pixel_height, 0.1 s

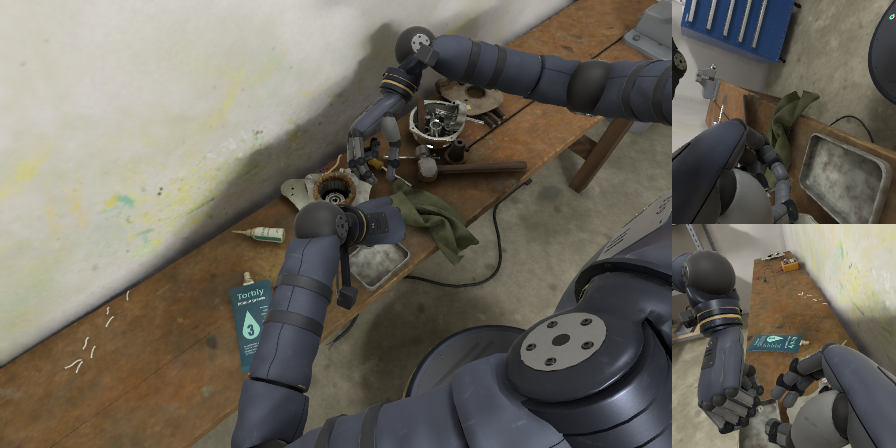R 57 623 486, 18 67 -72, -97 0 -25, 18, tips 15 31 124, 23 63 125, 6 63 125, -10 40 66, -22 39 60. L 49 707 411, -10 90 42, -98 -1 -21, 0, tips 18 -40 106, 19 -54 108, 6 -44 65, -10 -42 58, -22 -41 52. Base. Camera 783, -3 85 53, 100 3 0

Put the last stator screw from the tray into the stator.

R376185151t500500500i500500500m500500500r500500500l500500500 L373233088518497503500t501498499i501503498m500500500r500500500l500500500 B500500500
